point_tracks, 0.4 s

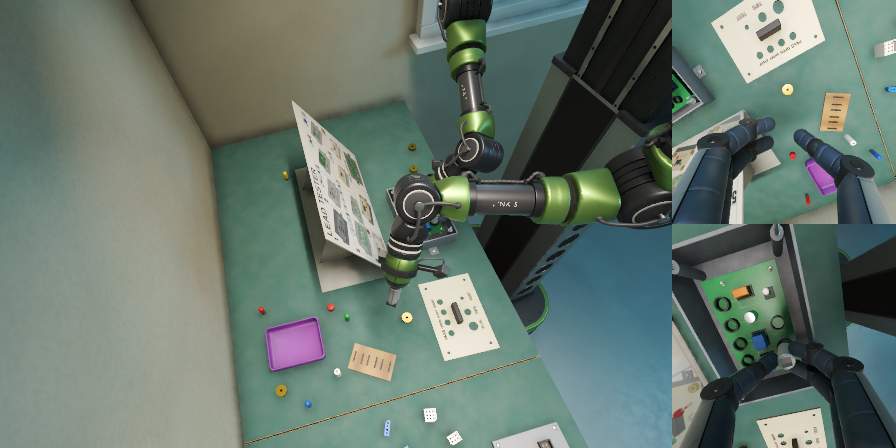R 258 -25 1001, 12 51 85, 99 -13 -7, 10, tips 0 -14 145, 12 13 147, -12 13 147. L 129 131 798, 9 52 85, -35 82 -46, 20, tips 0 19 145, 12 -18 146, -12 -18 147. Base. Camera 926, -9 -52 -85
0: (438.9, 186.2, 0.899)
1: (428.2, 214.1, 1.002)
2: (439.8, 212.6, 1.000)
3: (0.000, -0.014, 0.145)
4: (0.012, 0.013, 0.147)
5: (-0.012, 0.013, 0.147)
10: (400.3, 260.8, 0.696)
11: (394.6, 294.7, 0.788)
12: (399.9, 277.5, 0.807)
13: (0.000, 0.019, 0.145)
14: (0.012, -0.018, 0.146)
15: (-0.012, -0.018, 0.147)
base: (0.000, 0.000, 0.000)

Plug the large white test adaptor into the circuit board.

0: (438.3, 187.7, 0.905)
1: (429.9, 215.1, 1.008)
2: (437.6, 214.1, 1.006)
3: (0.000, -0.010, 0.144)
4: (0.012, 0.009, 0.145)
5: (-0.012, 0.009, 0.146)
10: (400.3, 260.9, 0.696)
11: (394.5, 294.9, 0.788)
12: (399.9, 277.4, 0.807)
